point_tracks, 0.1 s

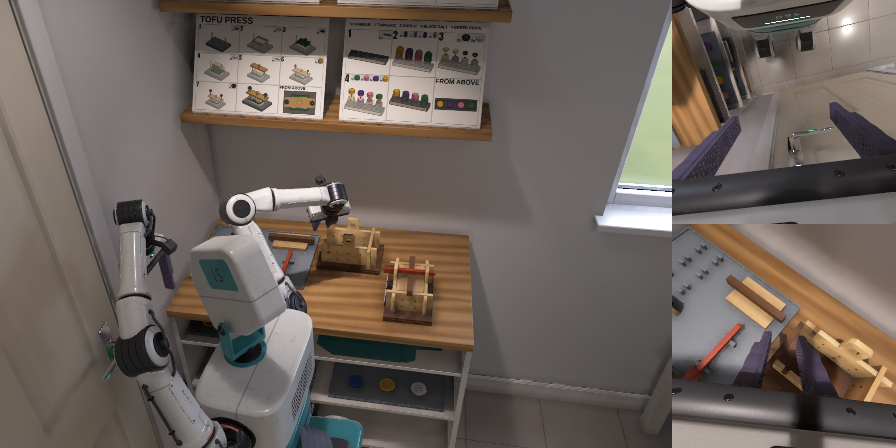R -50 3 1876, -19 34 92, 93 -22 28, 36. L -437 191 1348, 1 82 58, -24 56 -79, 128. Base. Camera 1242, -1 -82 -58
0: (326.6, 211.2, 1.766)
1: (312.4, 225.9, 1.868)
2: (328.0, 222.2, 1.884)
10: (144.5, 263.5, 1.278)
11: (139.2, 323.4, 1.289)
12: (169.3, 282.1, 1.406)
base: (0.000, 0.000, 0.000)

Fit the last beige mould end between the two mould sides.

0: (310.1, 209.9, 1.770)
1: (293.2, 226.9, 1.863)
2: (307.6, 221.6, 1.887)
10: (144.5, 263.5, 1.279)
11: (139.3, 323.4, 1.289)
12: (169.3, 282.0, 1.406)
